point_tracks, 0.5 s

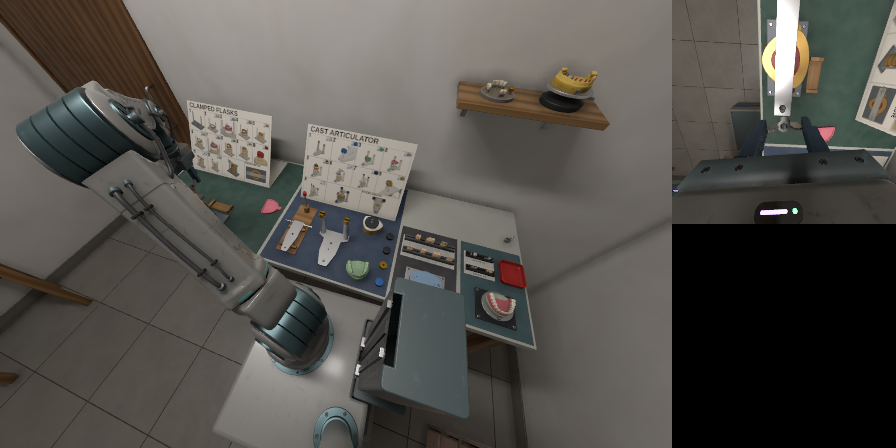R -469 -126 724, 1 60 80, 19 -79 59, 48. Base. Head -74 54. Camera 733, 0 -59 -80
0: (167.5, 152.5, 0.628)
1: (183.9, 191.5, 0.704)
2: (195.9, 176.9, 0.744)
base: (0.000, 0.000, 0.000)
head: (-1.283, 0.934)

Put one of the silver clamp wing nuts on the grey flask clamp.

0: (169.7, 158.4, 0.645)
1: (186.5, 194.9, 0.724)
2: (195.8, 182.4, 0.758)
